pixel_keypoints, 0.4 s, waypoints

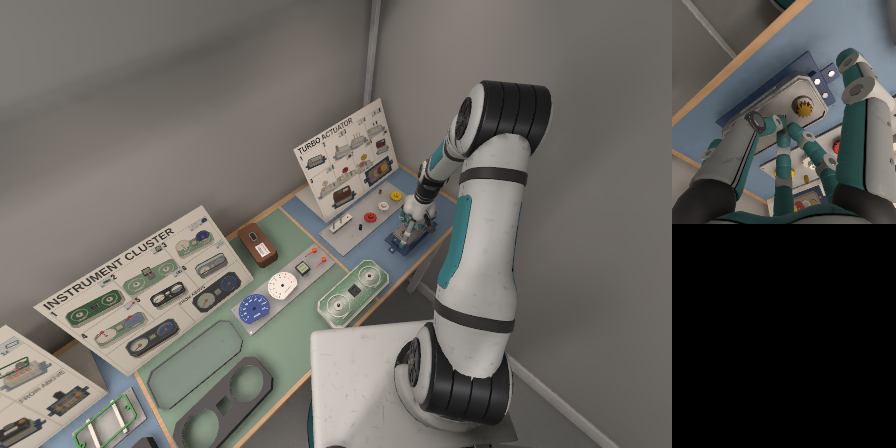R 264 3 1017, -3 57 82, -69 -61 39, 2, tips 0 -8 146, 89 -29 145, 6 8 146, -6 7 146, -89 -29 145. Camera 1763, 0 -56 -83

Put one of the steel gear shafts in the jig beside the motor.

R584468500578504498571496502t500499500i500500500m500502500r499501500l500500501
